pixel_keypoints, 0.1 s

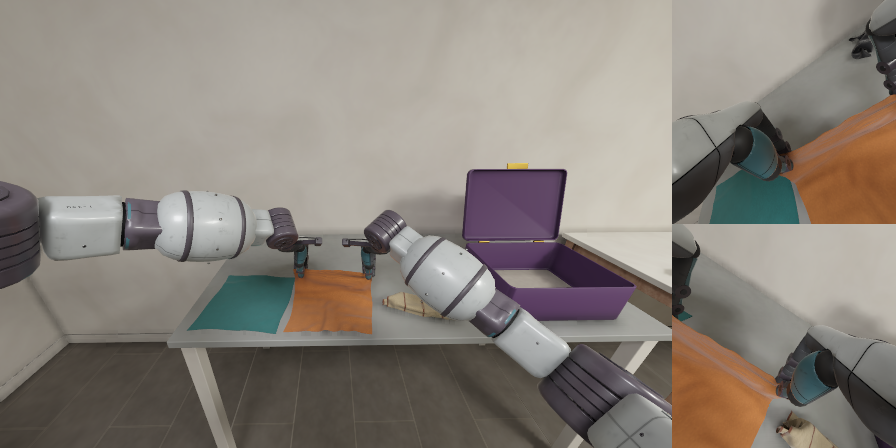R 107 161 813, 0 89 46, 4 -46 89, 0, tips 20 47 153, 29 61 154, 6 59 154. L -118 157 818, 0 89 45, -4 45 -89, 0, tips 23 -49 154, 31 -62 155, 6 -57 153. Base. Head 0 24. Camera 1389, 0 -91 -41

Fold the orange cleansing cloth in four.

R534534463531580482530573481t504527489i500482492m501493496 L460532463463578483464570481t502474489i497519492m501506497 B500500500
